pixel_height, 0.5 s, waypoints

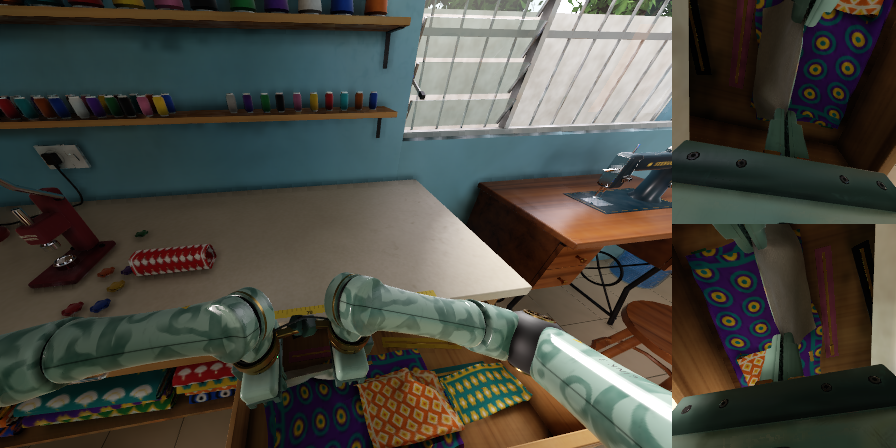R 4 485 197, -12 99 -2, -17 -1 99, 2. L -104 484 174, 12 99 2, 18 0 -98, 2. Base. Head -10 35. Camera 587, 0 57 82, 100 0 0

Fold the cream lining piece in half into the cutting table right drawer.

R339383088500500500498 L281397088500500499503 B500500500 E499500
